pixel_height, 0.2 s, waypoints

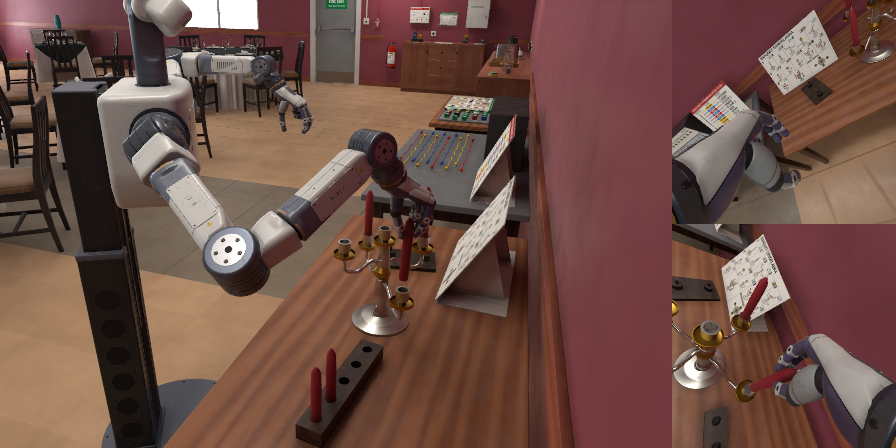R 159 445 986, 1 100 0, 90 -1 44, 13, tips 14 33 124, 24 60 125, 6 61 125, -10 43 56, -22 42 51. L -134 396 1699, 0 100 0, -97 0 24, 55, tips 15 -12 125, 24 -82 125, 6 -82 126, -10 -40 66, -21 -39 59. Base. Camera 769, 1 40 92, 100 -2 0

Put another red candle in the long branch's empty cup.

R407236310500500500487t501512497i499494499m500494498r500500500l501500500 L293128373500500500501t500500500r500500500l500500499 B500500500
